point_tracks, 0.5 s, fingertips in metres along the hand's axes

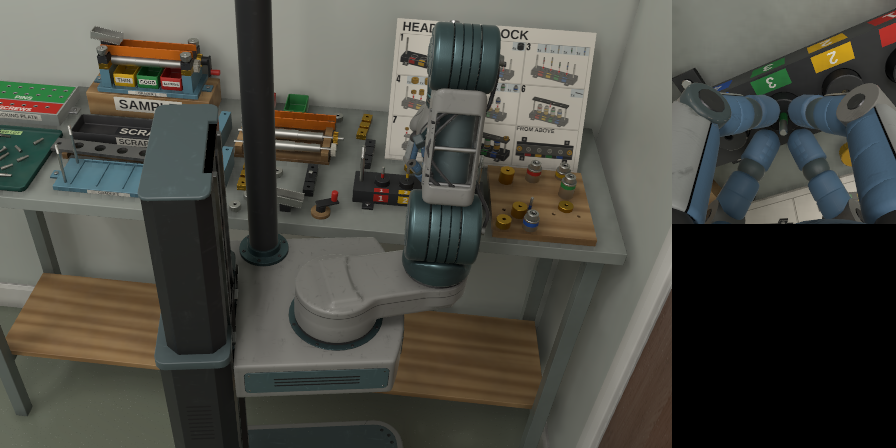R 195 -103 1504, -2 76 65, -27 -63 72, 16, tips 0 -18 157, 18 0 158, 0 18 157, -18 0 157. Base. Camera 963, 3 -76 -65
0: (438.1, 122.3, 1.425)
1: (434.7, 177.6, 1.490)
2: (428.1, 167.1, 1.517)
3 thumb: (0.000, -0.018, 0.157)
4 index: (0.018, 0.000, 0.158)
5 middle: (0.000, 0.018, 0.157)
6 ring: (-0.018, 0.000, 0.157)
base: (0.000, 0.000, 0.000)

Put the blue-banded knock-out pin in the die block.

0: (448.7, 105.4, 1.386)
1: (444.8, 161.4, 1.456)
2: (437.1, 153.9, 1.474)
3 thumb: (0.000, -0.013, 0.156)
4 index: (0.010, 0.000, 0.155)
5 middle: (0.000, 0.011, 0.155)
6 ring: (-0.013, 0.000, 0.155)
